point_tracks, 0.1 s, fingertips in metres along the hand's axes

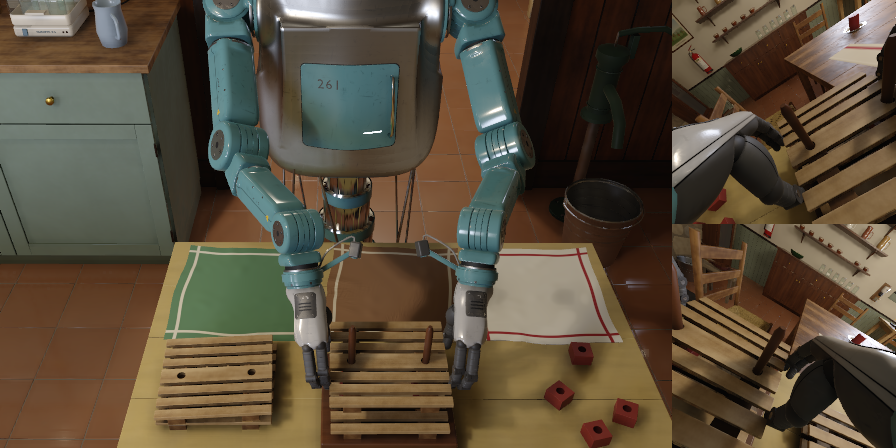R -14 225 1119, 21 77 60, -10 63 -77, 58, tips 9 10 124, 18 87 125, 4 80 124. L 185 223 1118, -19 77 61, -7 -63 77, 65, tips 11 -8 124, 18 -88 125, 4 -89 125. Base. Camera 1779, 0 -78 -62
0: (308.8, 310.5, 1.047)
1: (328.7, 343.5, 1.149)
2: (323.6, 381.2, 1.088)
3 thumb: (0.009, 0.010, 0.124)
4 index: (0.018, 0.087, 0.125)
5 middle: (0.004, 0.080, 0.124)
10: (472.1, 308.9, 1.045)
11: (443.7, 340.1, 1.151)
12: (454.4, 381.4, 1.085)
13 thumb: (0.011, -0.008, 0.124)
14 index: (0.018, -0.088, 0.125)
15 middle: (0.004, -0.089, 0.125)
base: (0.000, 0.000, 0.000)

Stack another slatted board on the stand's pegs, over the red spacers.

0: (313.3, 311.9, 1.050)
1: (332.7, 348.0, 1.146)
2: (329.3, 378.6, 1.097)
3 thumb: (0.015, 0.013, 0.125)
4 index: (0.021, 0.082, 0.126)
10: (467.1, 311.0, 1.049)
11: (438.9, 341.2, 1.156)
12: (448.7, 383.7, 1.088)
13 thumb: (0.015, -0.006, 0.124)
14 index: (0.021, -0.088, 0.125)
15 middle: (0.004, -0.088, 0.125)
